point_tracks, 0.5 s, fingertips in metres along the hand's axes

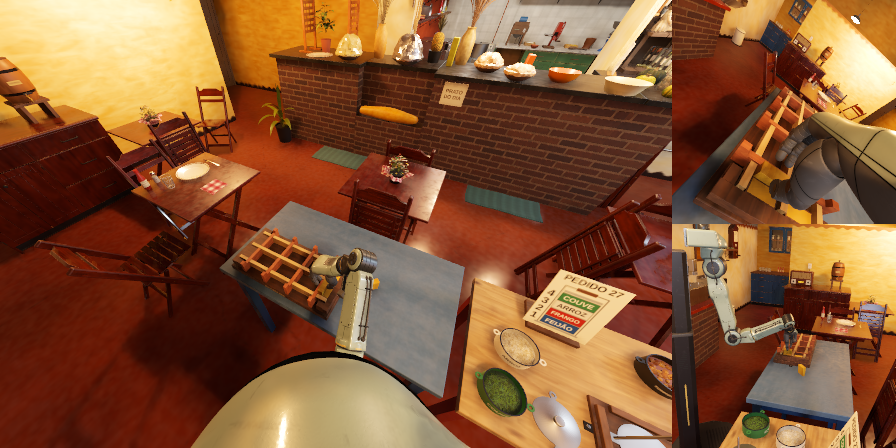R -48 226 862, -5 66 75, -86 -41 31, 30, tips 19 32 148, 30 80 150, 9 81 150, -14 49 79. Base. Head -7 46. Camera 887, 0 -69 -72
0: (322.7, 265.5, 0.773)
1: (328.0, 284.9, 0.855)
2: (317.1, 278.6, 0.870)
3 thumb: (0.019, 0.032, 0.148)
4 index: (0.030, 0.080, 0.150)
5 middle: (0.009, 0.081, 0.150)
6 ring: (-0.014, 0.049, 0.079)
base: (0.000, 0.000, 0.000)
head: (-0.122, 0.803)

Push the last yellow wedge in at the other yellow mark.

0: (340.1, 259.3, 0.766)
1: (343.5, 280.8, 0.844)
2: (334.2, 272.3, 0.867)
5 middle: (0.009, 0.082, 0.150)
